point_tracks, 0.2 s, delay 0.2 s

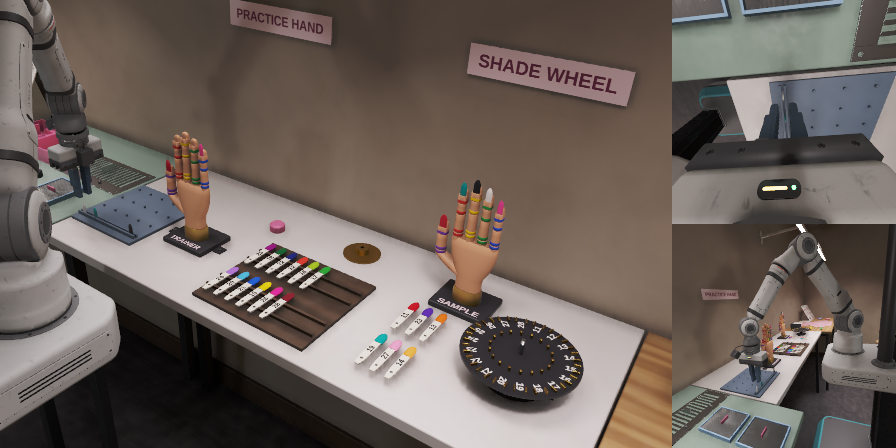R -599 -79 1504, -3 87 48, 57 -38 73, 14. Base. Camera 1558, 4 -87 -49
0: (73.2, 141.8, 1.446)
1: (75.4, 191.9, 1.491)
2: (87.8, 186.9, 1.516)
base: (0.000, 0.000, 0.000)

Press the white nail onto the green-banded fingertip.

0: (72.4, 145.7, 1.452)
1: (74.4, 195.3, 1.498)
2: (86.9, 190.3, 1.523)
